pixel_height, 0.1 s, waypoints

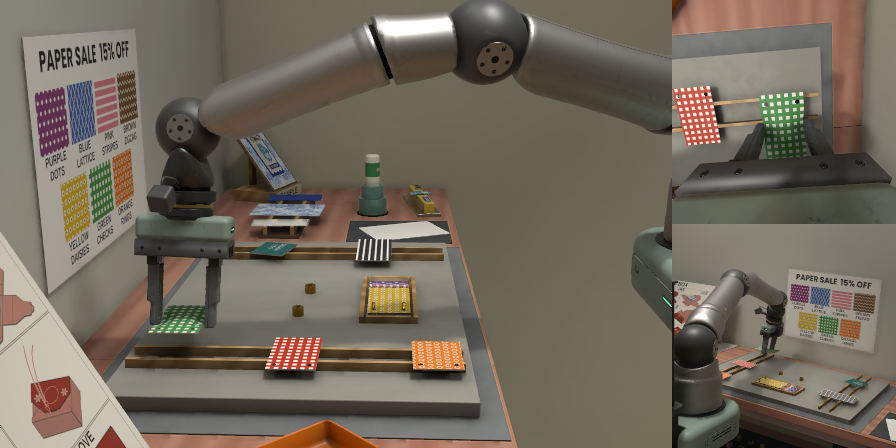R -188 354 960, -5 98 -18, -100 -4 7, 55. Base. Camera 422, 0 24 97, 100 1 0

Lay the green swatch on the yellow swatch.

R221305071500500500499 B500500500
